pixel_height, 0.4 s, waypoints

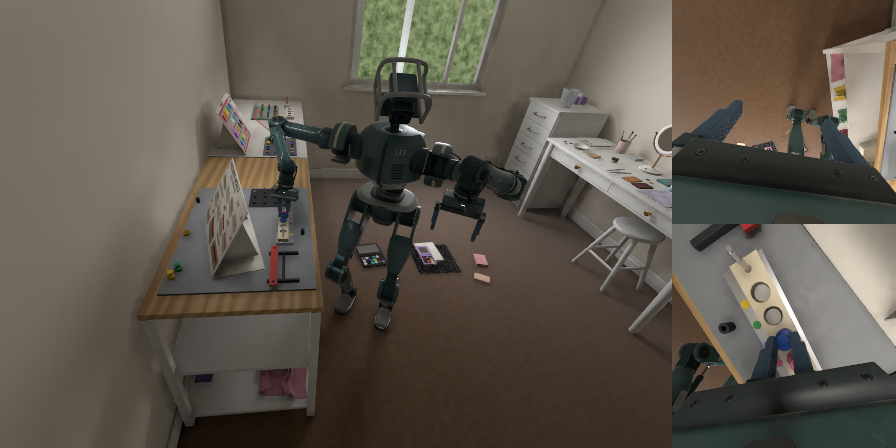R -170 835 1203, -5 96 -27, -99 -1 15, 20. L 396 587 810, 0 100 0, -92 0 40, 110. Base. Camera 906, 4 59 81, 100 -7 0

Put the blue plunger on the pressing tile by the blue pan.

R282215065500500500494 L452230318500500500500 B500500500
